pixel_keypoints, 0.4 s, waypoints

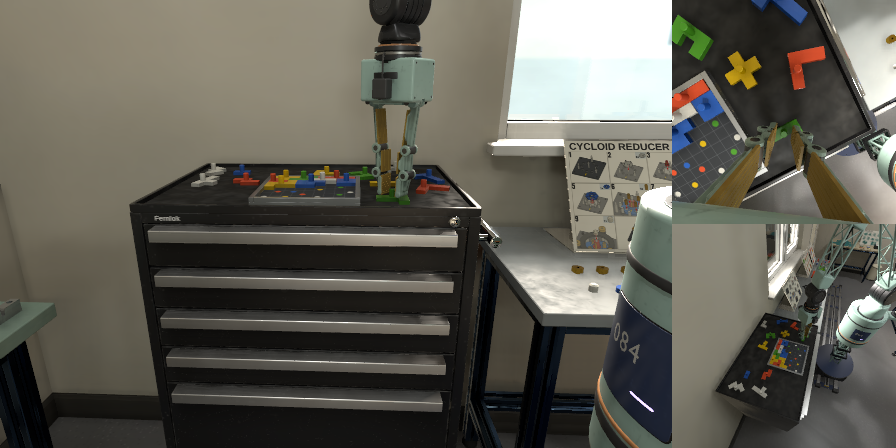R 118 -84 887, 0 95 31, 77 20 -61, 30. Base. Camera 232, 0 -95 -31

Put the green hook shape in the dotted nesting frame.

R558350499552437489560439509 B500500500
